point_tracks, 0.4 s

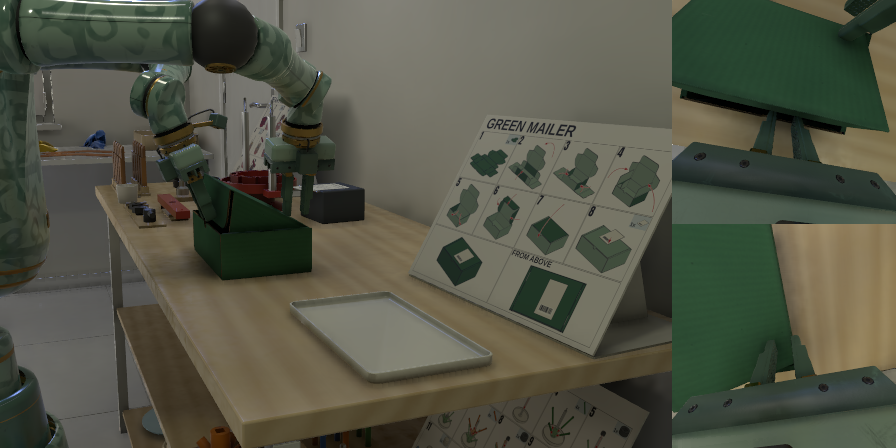R -69 -30 1305, -9 91 41, 92 -8 38, 21. L -222 -22 1303, 33 89 31, 38 18 -91, 22. Base. Camera 332, 0 -98 -19
0: (299.9, 139.8, 1.256)
1: (283.5, 206.8, 1.297)
2: (306.1, 205.1, 1.313)
10: (178.5, 146.3, 1.265)
11: (209.0, 212.4, 1.283)
12: (203.5, 208.5, 1.322)
base: (0.000, 0.000, 0.000)

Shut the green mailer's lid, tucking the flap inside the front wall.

0: (296.7, 145.3, 1.255)
1: (280.1, 212.1, 1.296)
2: (303.1, 210.4, 1.312)
10: (178.6, 146.2, 1.265)
11: (211.3, 213.3, 1.272)
12: (202.1, 207.1, 1.334)
